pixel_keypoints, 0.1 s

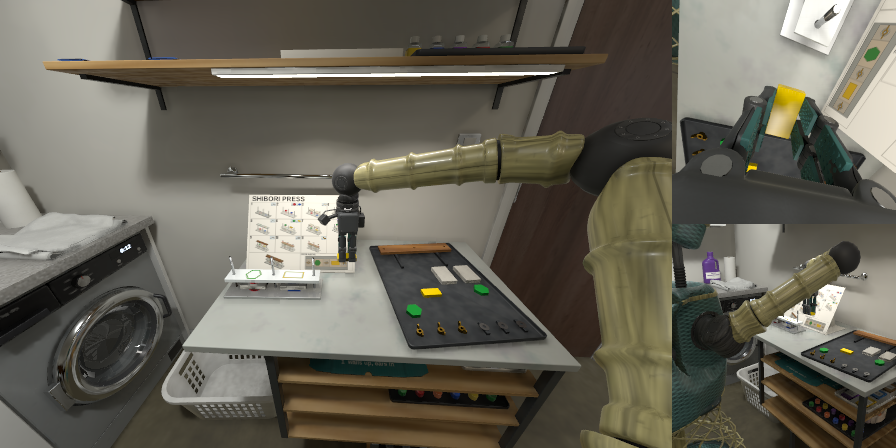R 33 90 698, 1 91 42, -3 -42 91, 29. Base. Camera 539, 0 -91 -43

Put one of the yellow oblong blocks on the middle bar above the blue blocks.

R490480494490538502491528490 B500500500
